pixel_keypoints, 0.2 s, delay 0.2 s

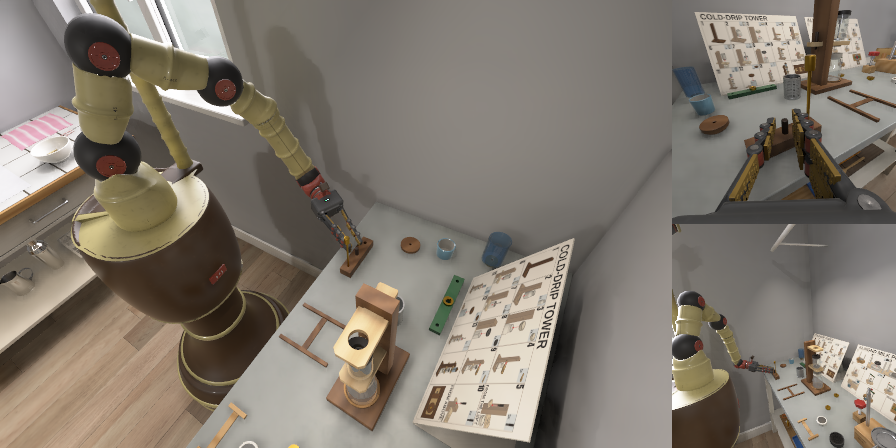R 48 52 1007, 51 75 -41, -86 42 -29, 26. Base. Camera 838, -8 -67 -74

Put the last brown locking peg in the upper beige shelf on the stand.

R497484498522524497511533499 B500500500
